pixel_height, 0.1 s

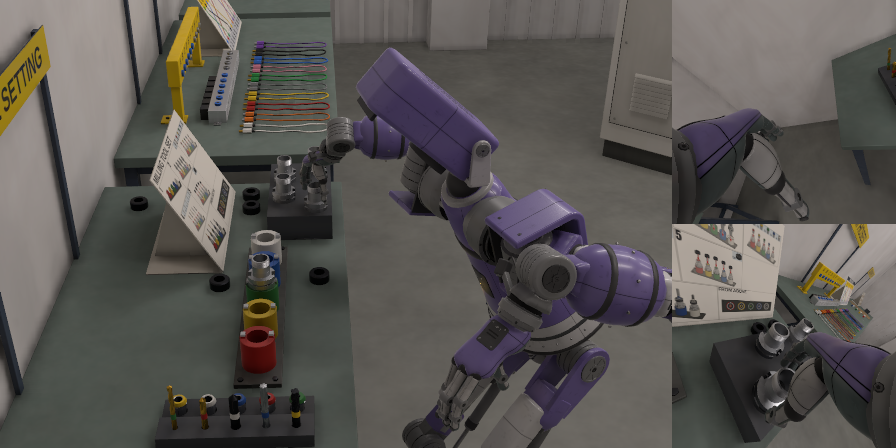R -68 1096 2057, 0 100 0, -53 0 85, 67, tips 15 7 125, 24 89 126, 6 88 125, -10 41 66. L 193 895 1017, 0 100 0, 83 0 55, 96, tips 15 12 123, 21 -106 124, 4 -106 125, -13 -107 122. Base. Camera 1217, -1 50 86, 100 1 0

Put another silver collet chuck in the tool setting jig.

R315198098500500500495t500503500i500496500m500495500r500500500 L473397322 B500500500
